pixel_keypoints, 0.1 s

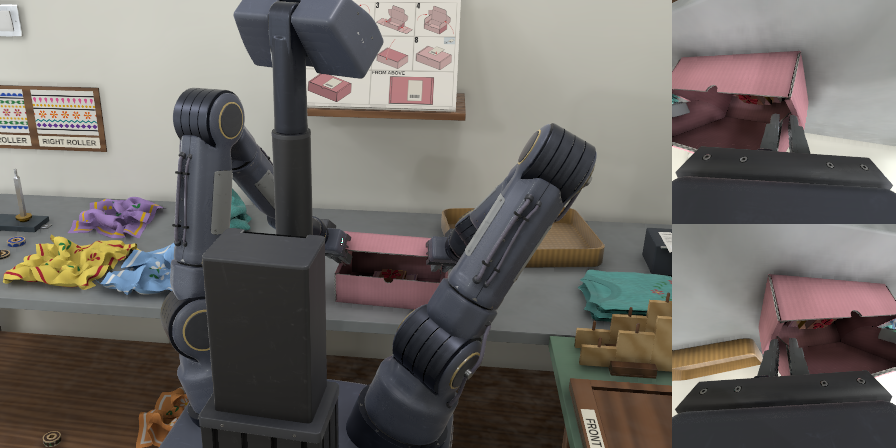R 222 89 1596, -19 34 92, -98 -7 -18, 14. L 14 73 1636, 47 38 80, -85 -5 53, 12. Base. Camera 801, -1 -92 -39

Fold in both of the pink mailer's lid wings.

R623535500613563501593559499 L478520501495549503514551498 B500500500
